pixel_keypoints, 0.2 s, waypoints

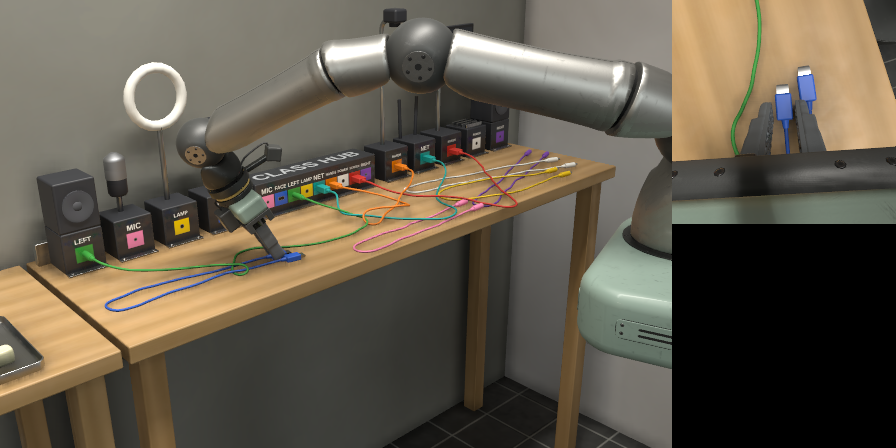R -106 41 1266, 45 74 50, 45 30 -84, 21. Camera 497, -3 -94 -35

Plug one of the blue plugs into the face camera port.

R401455501433530501442542501
